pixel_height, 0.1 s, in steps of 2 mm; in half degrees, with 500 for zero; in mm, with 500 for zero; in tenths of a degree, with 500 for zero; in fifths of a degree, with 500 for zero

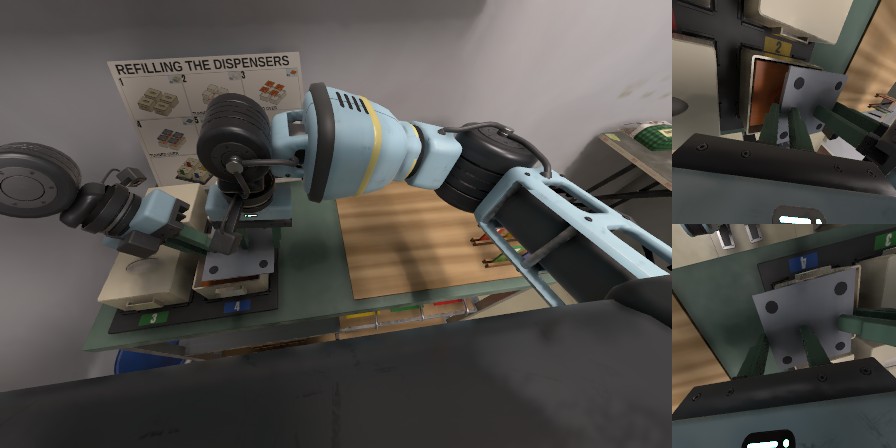R -136 351 209, -15 99 -2, -98 -15 -14, 45. L -229 352 195, 49 87 7, 86 -49 13, 15. Base. Head -8 55. Camera 1302, 0 82 57, 100 0 0

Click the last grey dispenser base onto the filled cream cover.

R259240476500500501499 L208247475500500499499 B500508499
